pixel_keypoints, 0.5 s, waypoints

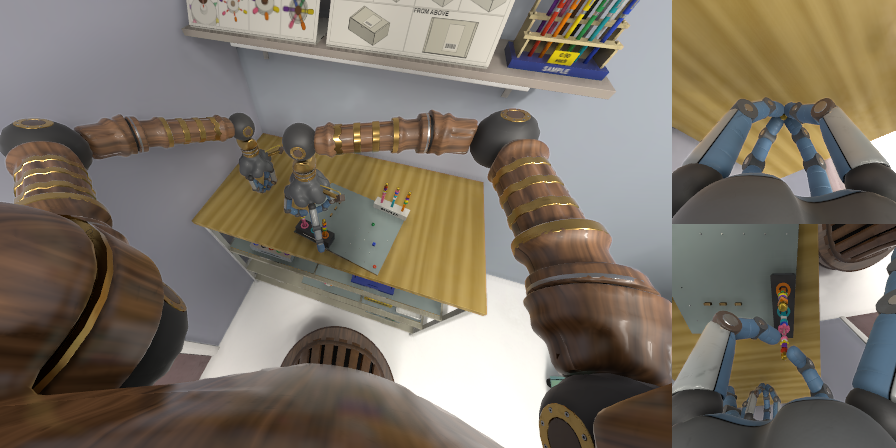R -84 -37 754, 0 54 84, -96 22 -15, 20, tips 0 -20 163, 146 0 157, 0 20 163, -146 0 158. L -305 -160 955, -1 53 84, 97 19 -11, 8, tips 0 13 178, 13 0 178, 0 -15 178, -14 0 178. Base. Camera 1619, 0 -54 -84

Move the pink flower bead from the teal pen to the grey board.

R473458535480489529472492531t500500499i500500500m500499500r501500501 L420411499430443500427442498t500497498i495500497m500504498r505501498 B500500500
